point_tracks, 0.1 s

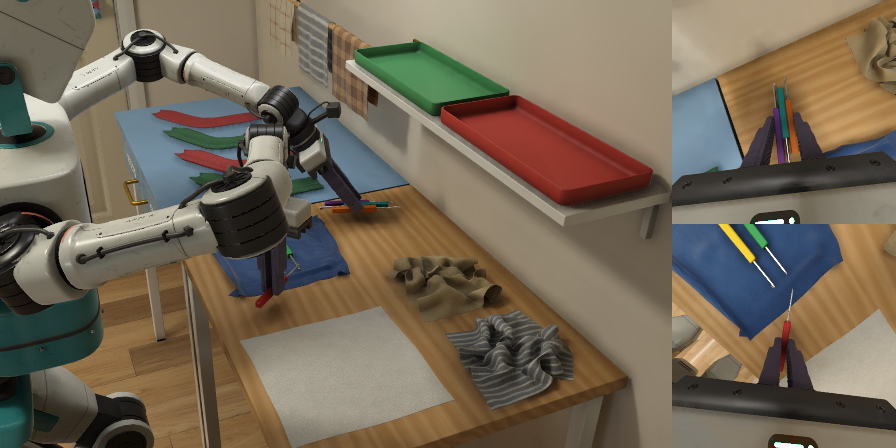R -106 103 1282, -1 87 50, 90 23 -38, 10. L 38 -46 1553, 57 69 45, 8 50 -86, 33. Base. Camera 1554, 0 -87 -50
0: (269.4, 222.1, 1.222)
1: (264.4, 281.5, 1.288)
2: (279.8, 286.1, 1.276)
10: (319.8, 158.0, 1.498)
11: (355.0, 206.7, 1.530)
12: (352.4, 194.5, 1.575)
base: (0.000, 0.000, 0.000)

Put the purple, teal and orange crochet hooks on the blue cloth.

0: (273.3, 216.2, 1.236)
1: (268.4, 275.8, 1.299)
2: (283.2, 278.7, 1.292)
10: (311.6, 153.8, 1.511)
11: (345.2, 203.5, 1.537)
12: (346.1, 192.9, 1.577)
